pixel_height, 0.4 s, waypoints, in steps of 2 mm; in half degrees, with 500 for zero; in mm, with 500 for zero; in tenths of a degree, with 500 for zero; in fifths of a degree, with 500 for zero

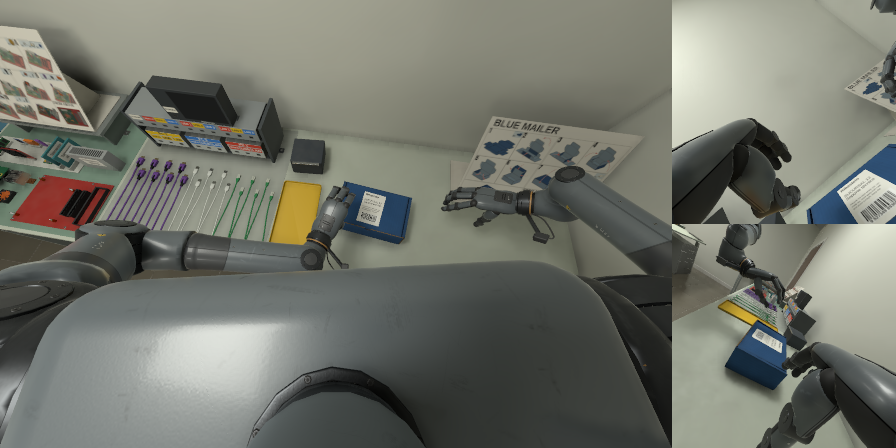R 384 624 275, -25 97 6, -87 -25 43, 96, tips 17 -11 123, 29 104 124, 6 104 125, -18 104 121. L 30 586 292, 30 65 70, -26 76 -59, 32, tips 17 -22 123, 26 -71 125, 6 -71 124, -15 -71 121. Base. Head -3 69. Camera 1568, 0 93 36, 100 0 0

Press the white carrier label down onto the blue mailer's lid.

done
